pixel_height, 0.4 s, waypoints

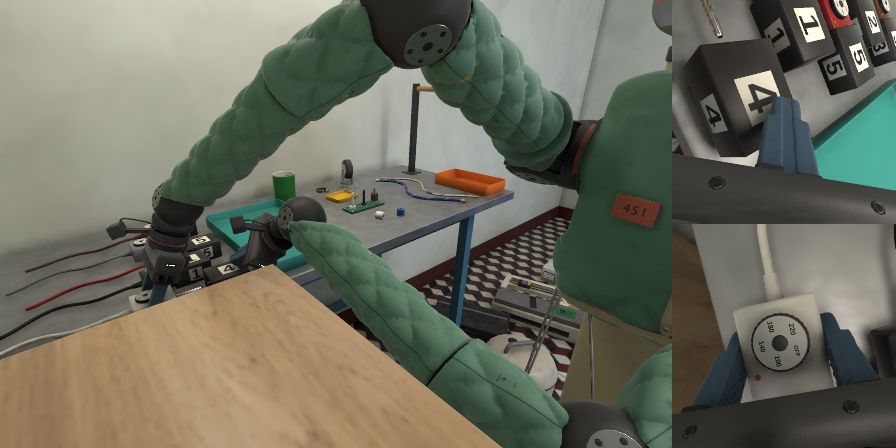R -368 402 576, -36 90 -25, -58 0 82, 54. L -221 362 679, -74 56 37, 5 -50 86, 0. Camera 424, -1 39 92, 100 3 0

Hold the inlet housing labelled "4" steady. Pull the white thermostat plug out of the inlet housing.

R146300030500500500487 L234262053499500497501
